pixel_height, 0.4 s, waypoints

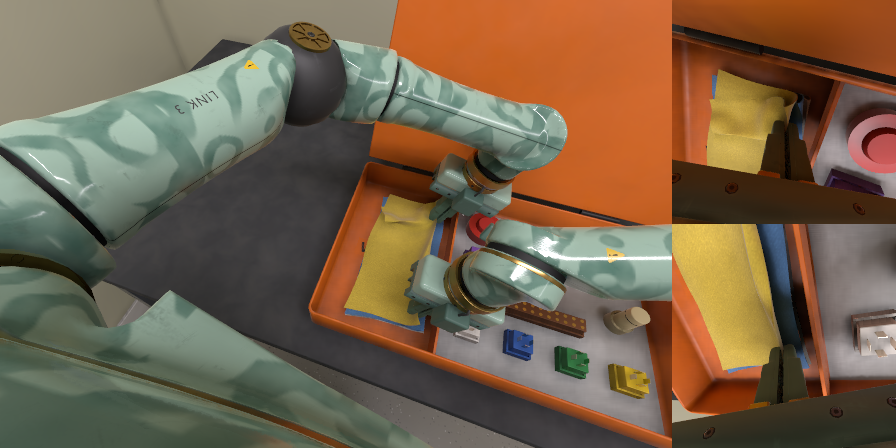R 125 471 150, -25 96 10, 91 27 -32, 2. L 187 474 325, -25 96 9, 91 26 -33, 2. Base. Head 29 57. Camera 514, 0 84 54, 100 0 0

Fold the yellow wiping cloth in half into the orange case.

R417307042500500500499 L436215033498500495511 B500500500 E500500
